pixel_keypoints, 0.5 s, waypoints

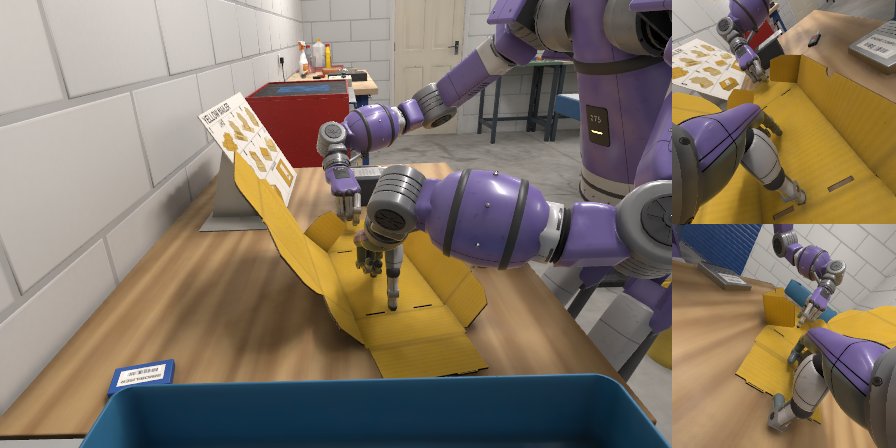R 37 3 1015, 8 98 19, 18 17 -97, 34, tips 17 12 108, 16 78 107, 6 44 74, -10 40 66. L 79 104 750, 3 92 40, 22 38 -90, 62, tips 15 7 124, 15 -98 125, 7 -44 74, -10 -40 66. Base. Camera 1210, -4 -92 -39

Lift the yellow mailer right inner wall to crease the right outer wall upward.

R510413497515491476518492490t499509496i500500500m501500500r500500499 L547508509553618519541588498t503481502i500509502m500500500r500500499 B500500500
